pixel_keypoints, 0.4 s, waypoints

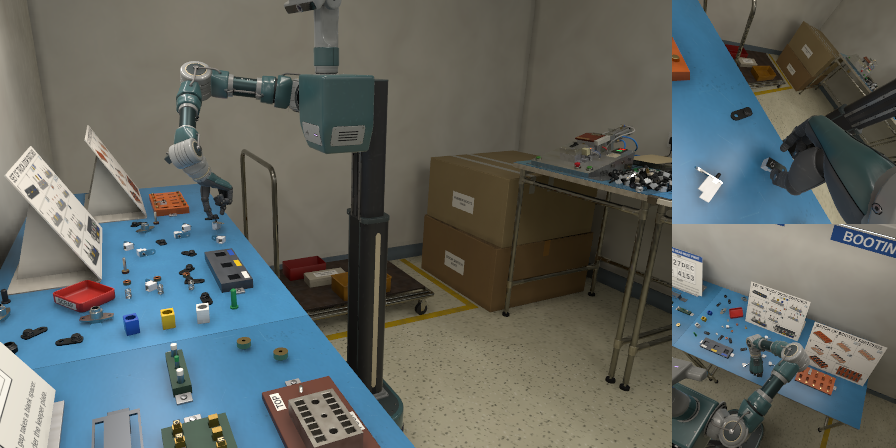R -366 -36 1542, -1 95 30, 60 -23 77, 16, tips 15 25 124, 15 69 126, 6 43 74, -10 40 66, -21 39 60. Base. Camera 1389, 1 -95 -30

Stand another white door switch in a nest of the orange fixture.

R378436504375496502386491506t500500500i500499500r500500500l500500500 B500500500
